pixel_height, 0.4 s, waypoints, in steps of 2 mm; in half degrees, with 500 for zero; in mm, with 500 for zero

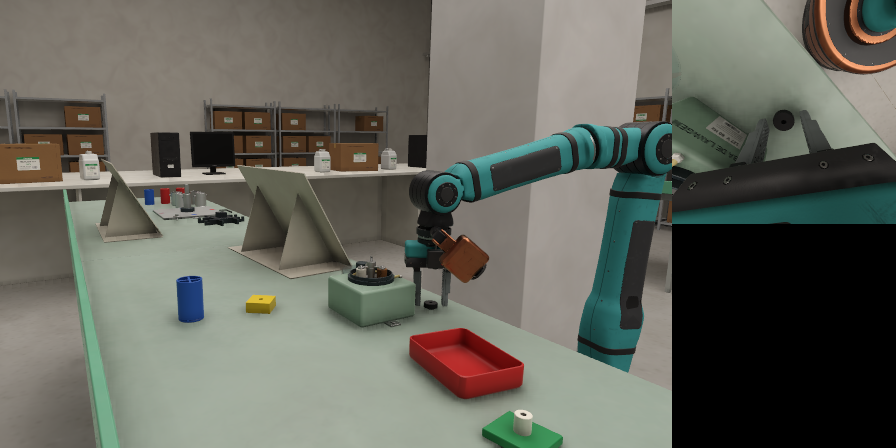R 198 327 959, 0 100 0, 100 0 -6, 44. Camera 1248, 0 17 98, 100 0 0

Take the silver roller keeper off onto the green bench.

R419258504500547500497
